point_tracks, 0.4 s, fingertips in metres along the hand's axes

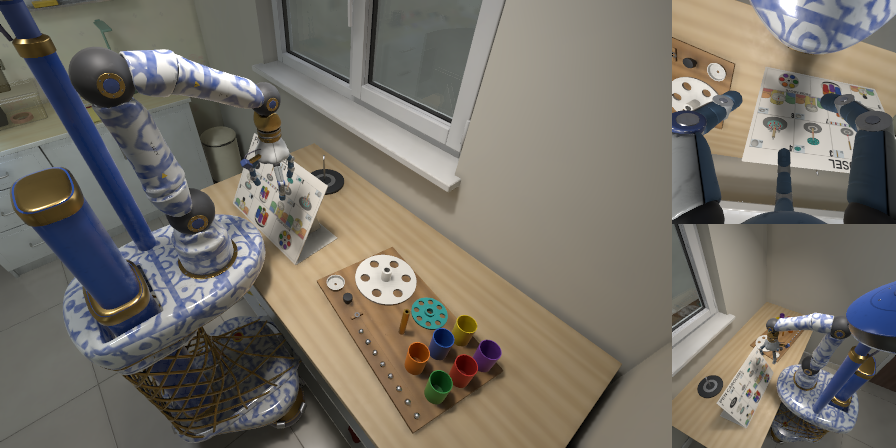R -172 -118 1003, -1 71 71, -38 -66 65, 96, tips 0 -60 147, 47 27 147, -47 27 147. Base. Camera 1675, 0 -71 -70
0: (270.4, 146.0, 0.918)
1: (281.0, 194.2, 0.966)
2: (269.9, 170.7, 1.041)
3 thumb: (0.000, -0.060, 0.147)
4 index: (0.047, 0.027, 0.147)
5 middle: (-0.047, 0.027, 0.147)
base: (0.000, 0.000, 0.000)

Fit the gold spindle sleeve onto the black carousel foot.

0: (299.3, 168.6, 0.889)
1: (305.5, 214.1, 0.944)
2: (299.4, 194.5, 1.003)
3 thumb: (0.000, -0.047, 0.147)
4 index: (0.031, 0.017, 0.137)
5 middle: (-0.031, 0.017, 0.137)
